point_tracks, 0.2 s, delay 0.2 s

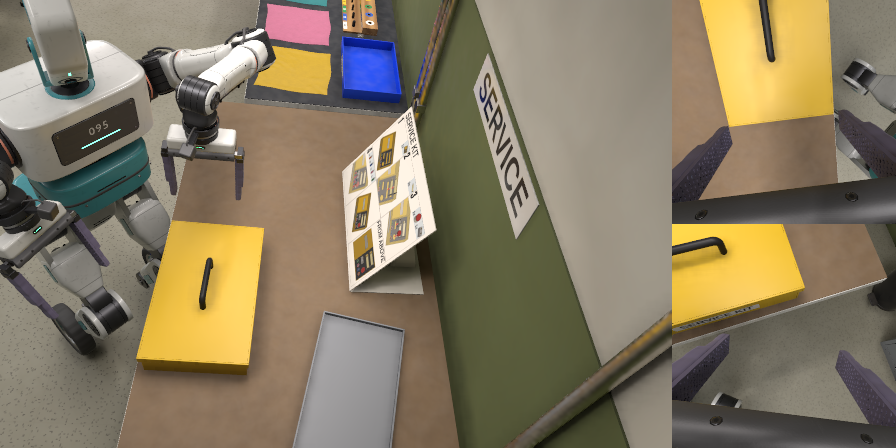R -508 121 1041, 26 74 62, -43 66 -61, 128. L -285 -74 1168, -13 62 77, -99 -7 -11, 128. Base. Camera 1131, 13 -63 -77
0: (39.1, 240.3, 0.967)
1: (102.4, 258.1, 1.087)
2: (47.3, 313.4, 0.996)
10: (202.2, 149.7, 1.075)
11: (170.9, 186.7, 1.160)
12: (239.4, 192.1, 1.176)
base: (0.000, 0.000, 0.000)

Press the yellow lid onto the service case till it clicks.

done
